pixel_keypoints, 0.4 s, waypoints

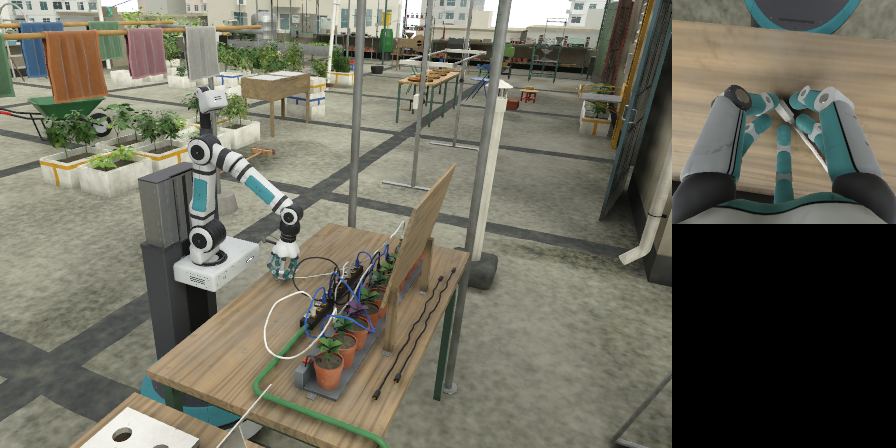R -209 195 1918, -19 91 36, 94 7 32, 31, tips 0 -23 146, 23 -7 147, 13 19 147, -14 19 146, -22 -7 147. Base. Camera 983, 3 -92 -40

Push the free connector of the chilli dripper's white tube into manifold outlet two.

R450536502437577501453578503t500500500i500500499m501499499r500500500l500500499 B500500500
